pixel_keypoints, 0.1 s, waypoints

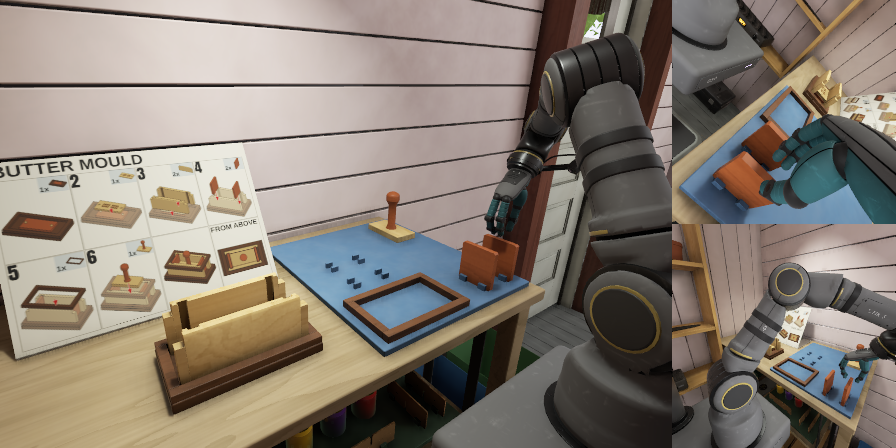R 330 8 729, 0 94 35, -83 19 -52, 23, tips 13 21 105, 18 57 106, 4 57 106. Base. Camera 382, 0 -94 -35

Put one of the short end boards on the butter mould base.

R675428507670514505659519509t500499500i500500500m500500500 B500499500
